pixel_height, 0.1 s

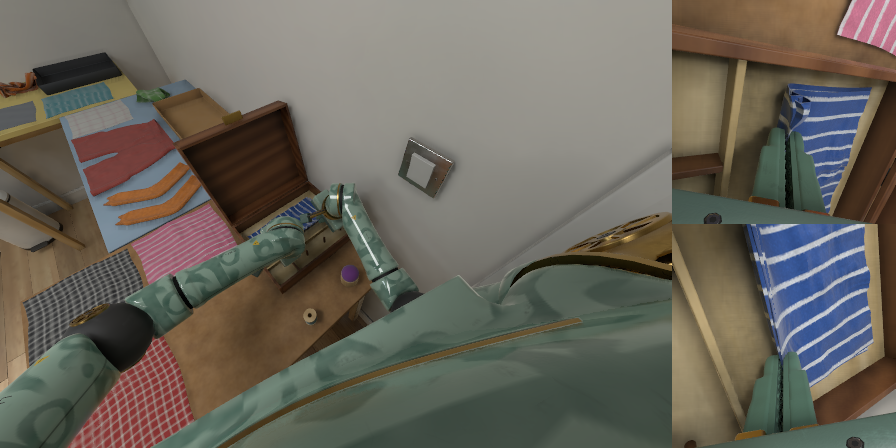R -48 588 430, -32 87 37, -58 -49 65, 2. L -173 585 322, -32 87 37, -57 -50 65, 2. Base. Camera 619, 0 82 57, 100 0 0

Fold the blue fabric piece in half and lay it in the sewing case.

R320217031500500500515 L276247034500500500515 B500500500
